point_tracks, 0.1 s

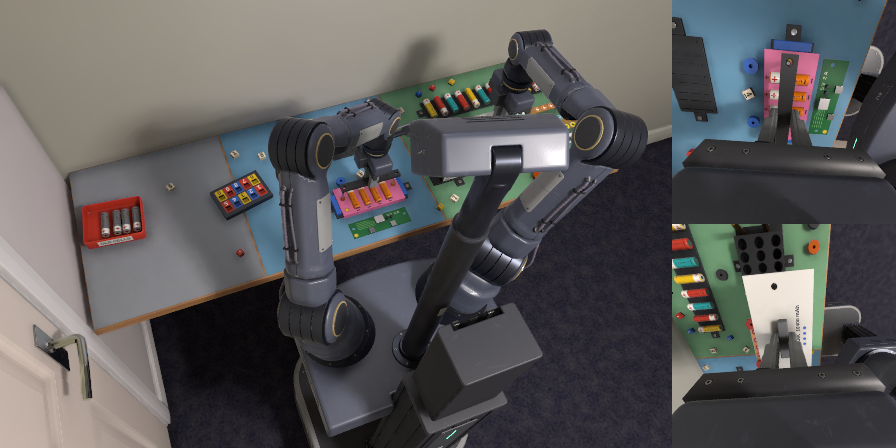R 393 -250 1340, -4 51 86, 35 81 -47, 13. L 86 -113 1381, -4 51 86, 34 81 -47, 18. Base. Camera 1202, 4 -51 -86
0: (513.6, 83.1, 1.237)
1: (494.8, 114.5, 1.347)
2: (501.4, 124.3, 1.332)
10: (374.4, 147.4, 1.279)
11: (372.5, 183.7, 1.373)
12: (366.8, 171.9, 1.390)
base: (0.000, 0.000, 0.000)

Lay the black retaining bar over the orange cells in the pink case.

0: (513.6, 83.0, 1.236)
1: (496.1, 116.2, 1.344)
2: (500.2, 122.4, 1.334)
10: (374.0, 148.0, 1.280)
11: (371.4, 182.7, 1.376)
12: (367.2, 173.9, 1.389)
